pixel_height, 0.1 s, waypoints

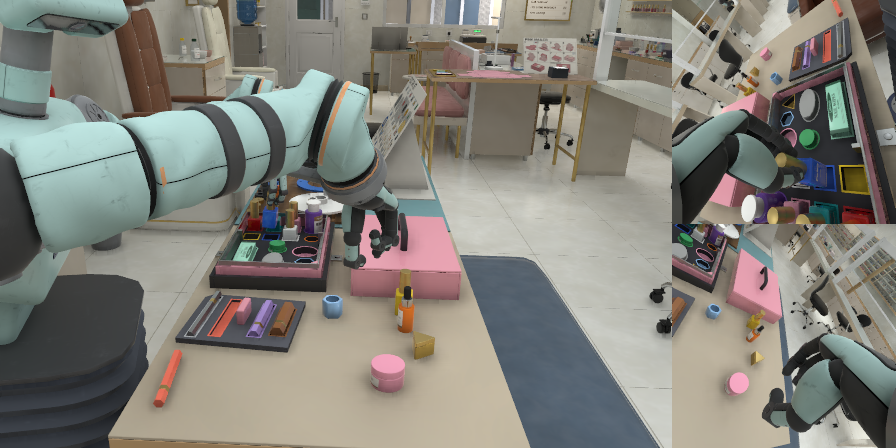R 42 274 605, 0 100 0, 61 0 79, 11, tips 14 23 90, 15 56 92, 5 37 62. L -123 361 1101, -6 100 7, -56 -9 82, 11, tips 12 -25 104, 18 -48 106, 4 -50 106. Base. Camera 466, 1 35 94, 100 -2 0

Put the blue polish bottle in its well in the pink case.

R369263192500500500499t500499500i500500500m500500499 L270209081500500500489t501492498i499506498m500503499 B500499500
